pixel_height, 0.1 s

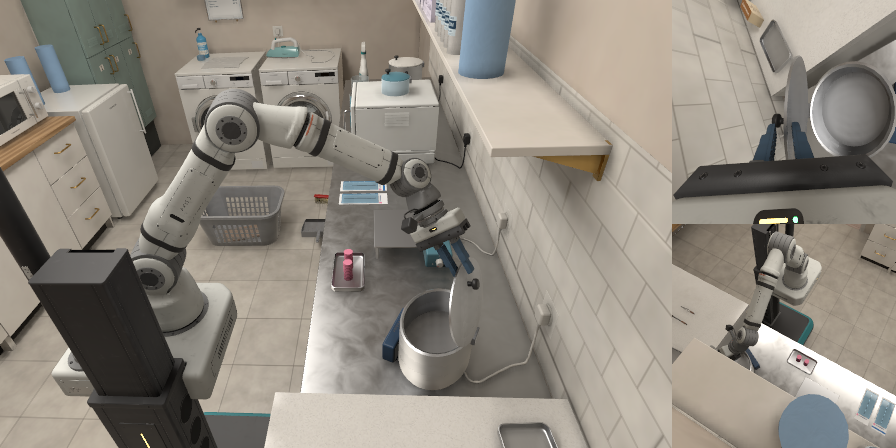R 233 624 699, 46 75 -47, -72 63 30, 21. Camera 918, -3 58 82, 100 6 0

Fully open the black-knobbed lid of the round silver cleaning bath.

R479269304501495504500
